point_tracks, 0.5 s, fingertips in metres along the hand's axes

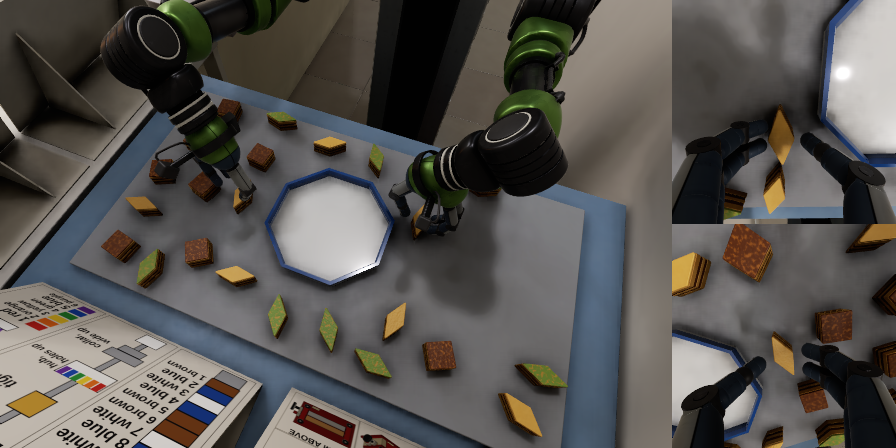R -177 -68 603, 0 44 90, -74 -60 29, 38, tips 0 -28 146, 12 27 147, -12 27 147. L 146 -13 612, 0 43 90, -89 -42 20, 35, tips 0 27 145, 12 -26 146, -12 -26 146. Base. Camera 587, 0 -44 -90
0: (209.0, 137.3, 0.495)
1: (242.8, 193.3, 0.594)
2: (220.4, 174.0, 0.611)
3 thumb: (0.000, -0.028, 0.146)
4 index: (0.012, 0.027, 0.147)
5 middle: (-0.012, 0.027, 0.147)
10: (437.4, 177.9, 0.504)
11: (404.5, 209.3, 0.618)
12: (434.1, 222.4, 0.607)
13 thumb: (0.000, 0.027, 0.145)
14 index: (0.012, -0.026, 0.146)
15 middle: (-0.012, -0.026, 0.146)
base: (0.000, 0.000, 0.000)

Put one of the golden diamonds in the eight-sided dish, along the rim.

0: (209.0, 137.3, 0.495)
1: (242.8, 193.2, 0.594)
2: (220.5, 174.0, 0.611)
10: (437.2, 177.9, 0.504)
11: (407.8, 210.9, 0.617)
12: (430.5, 221.0, 0.608)
13 thumb: (0.000, 0.020, 0.145)
14 index: (0.012, -0.019, 0.146)
15 middle: (-0.012, -0.019, 0.146)
